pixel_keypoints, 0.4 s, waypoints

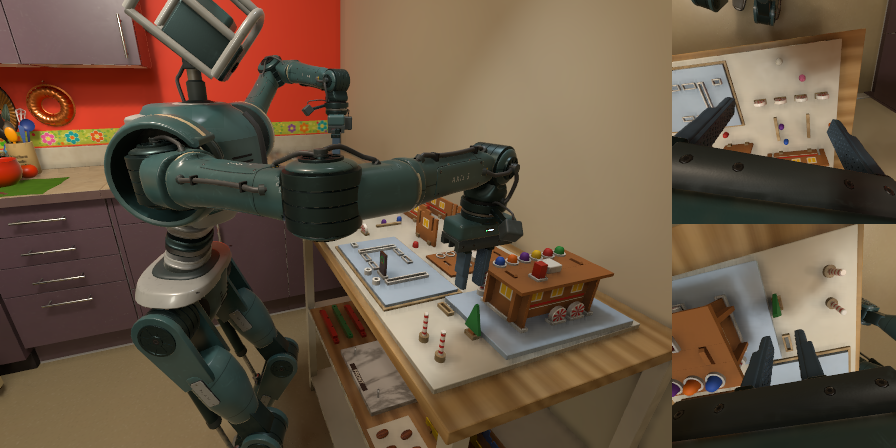R 239 99 605, 0 92 38, -95 13 -30, 26. L 2 -206 1023, 0 92 38, 2 -38 92, 110. Base. Camera 446, 0 -92 -38

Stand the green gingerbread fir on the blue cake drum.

R652509483651599484630607484 L499335500 B500500500
